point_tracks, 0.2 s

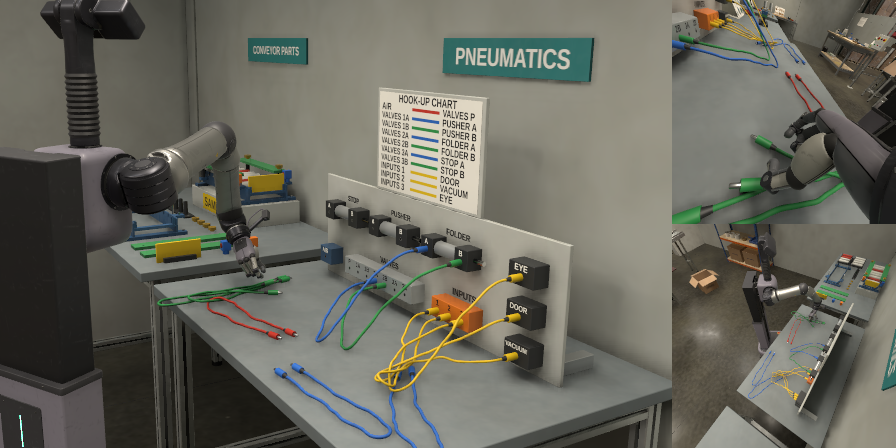R -188 136 2022, 50 84 20, -1 24 -97, 22, tips 14 14 91, 14 62 91, 5 36 62, -9 34 55. Base. Camera 1488, 1 -97 -23
0: (238.5, 236.4, 1.997)
1: (263.4, 272.8, 2.042)
2: (261.7, 277.8, 2.001)
3: (0.014, 0.014, 0.091)
4: (0.014, 0.062, 0.091)
5: (0.005, 0.036, 0.062)
6: (-0.009, 0.034, 0.055)
base: (0.000, 0.000, 0.000)

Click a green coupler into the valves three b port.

0: (237.7, 236.5, 1.996)
1: (262.5, 273.7, 2.035)
2: (260.6, 277.9, 1.998)
3: (0.014, 0.018, 0.091)
4: (0.014, 0.060, 0.092)
6: (-0.008, 0.034, 0.055)
